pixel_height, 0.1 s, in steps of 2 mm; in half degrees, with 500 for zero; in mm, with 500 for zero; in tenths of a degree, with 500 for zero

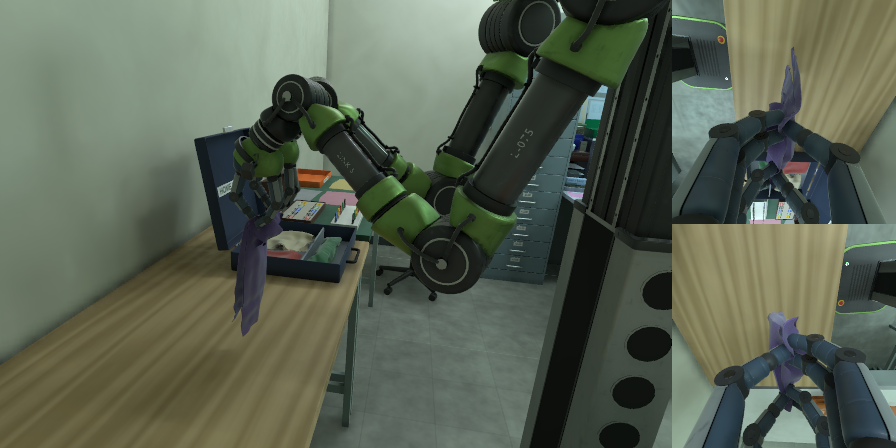R -123 240 838, -8 99 -8, 98 7 -16, 0, tips 0 -1 142, 12 12 144, -12 8 147. L -138 242 756, -5 99 11, -99 -7 15, 0, tips 0 7 143, 12 -8 144, -12 -5 145. Base. Camera 1356, 1 31 95, 100 -5 0

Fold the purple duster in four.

R288209554501500502500t500522485i500486493m500475486 L275224552500500502500t500476485i500517492m500521489 B500500500
